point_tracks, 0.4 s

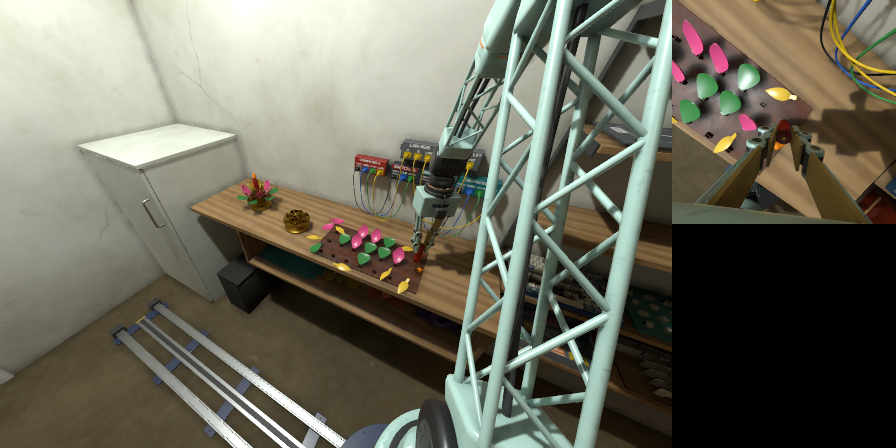R 330 85 865, 0 80 60, 100 -1 2, 26. Base. Head -20 37. Camera 682, 0 -80 -60
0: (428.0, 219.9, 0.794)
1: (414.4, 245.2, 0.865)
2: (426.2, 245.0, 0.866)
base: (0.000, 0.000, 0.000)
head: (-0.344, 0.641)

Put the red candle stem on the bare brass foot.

0: (426.0, 207.0, 0.770)
1: (413.0, 234.1, 0.841)
2: (423.5, 233.8, 0.843)
